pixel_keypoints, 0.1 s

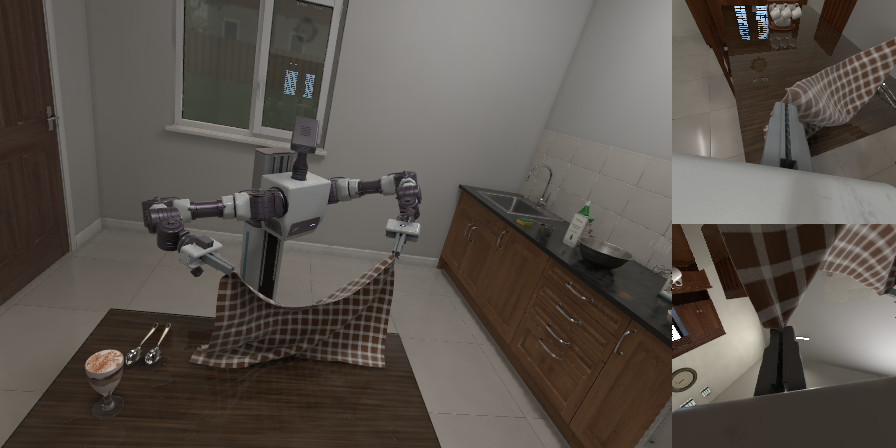R -270 126 957, 86 43 -27, 38 -20 90, 2. L 191 100 1163, -33 69 -65, -94 -15 31, 2. Camera 832, 18 -91 -38

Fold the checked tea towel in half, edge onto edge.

R354508496384542492391537500 L566491493557528489560529491
